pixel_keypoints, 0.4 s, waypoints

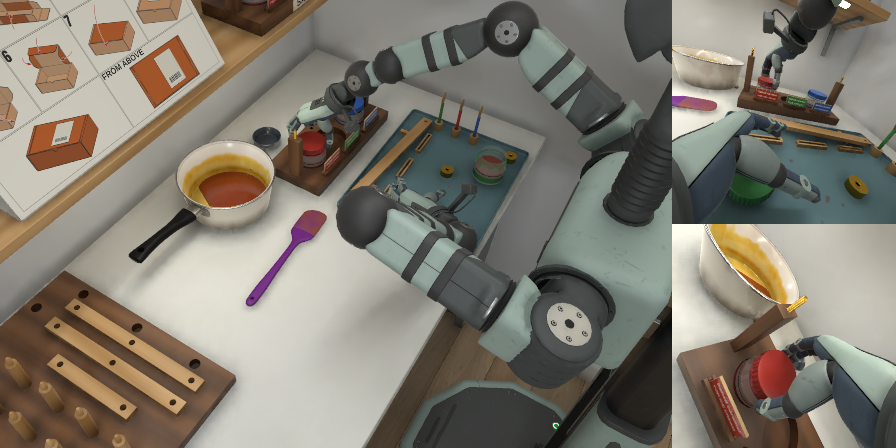R -53 -178 1344, -4 64 77, -98 -18 10, 61, tips 12 4 104, 20 78 105, 5 76 105, -9 36 47. L 175 -74 1290, 25 -39 88, 96 25 -16, 80, tips 13 7 104, 20 -86 106, 5 -86 105, -8 -34 55. Base. Camera 971, 3 -65 -76

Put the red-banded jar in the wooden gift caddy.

R476311500498382499453371501t501490500i500509500m501511500r500498505 L574477500605453500561437500t500500500i500500500m500500500r500500500 B500500500
